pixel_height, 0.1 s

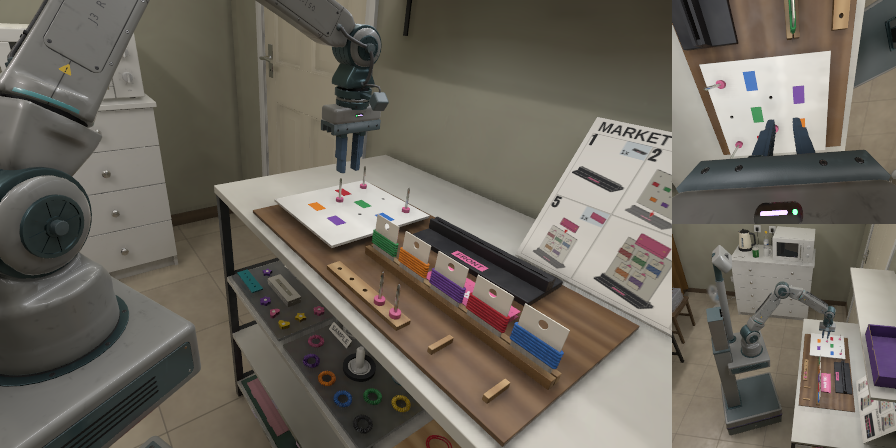R 38 267 768, 0 100 1, -83 0 -56, 24. Base. Camera 409, 2 47 88, 100 -5 0

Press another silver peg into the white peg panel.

R353175140500500500500 B500500500
